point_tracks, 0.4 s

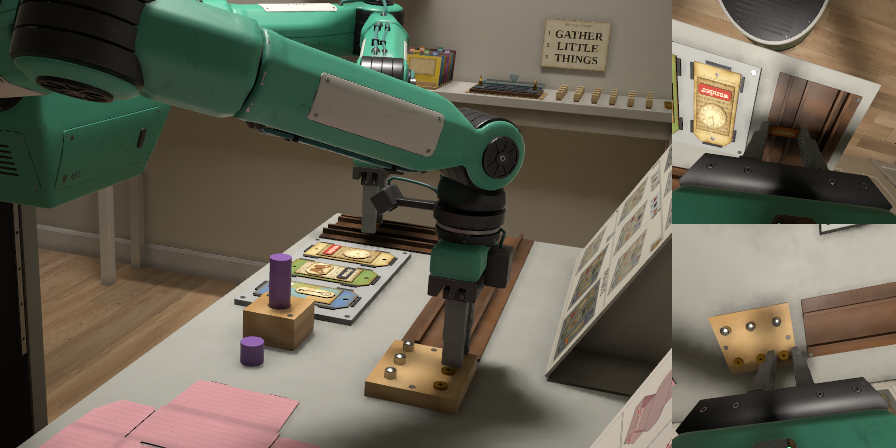R 124 127 876, -5 96 29, 34 -25 91, 24. L 55 -6 1291, -5 96 28, 24 -27 93, 43. Base. Camera 393, 5 -96 -29
0: (466.0, 235.6, 0.841)
1: (450.8, 355.3, 0.856)
2: (459.7, 338.9, 0.896)
10: (376.4, 140.9, 1.257)
11: (375.7, 213.7, 1.320)
12: (367.3, 224.5, 1.262)
base: (0.000, 0.000, 0.000)

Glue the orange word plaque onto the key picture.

0: (466.1, 235.6, 0.842)
1: (452.9, 351.4, 0.865)
2: (457.9, 342.4, 0.887)
10: (357.5, 139.4, 1.192)
11: (357.5, 216.8, 1.252)
12: (347.9, 226.7, 1.201)
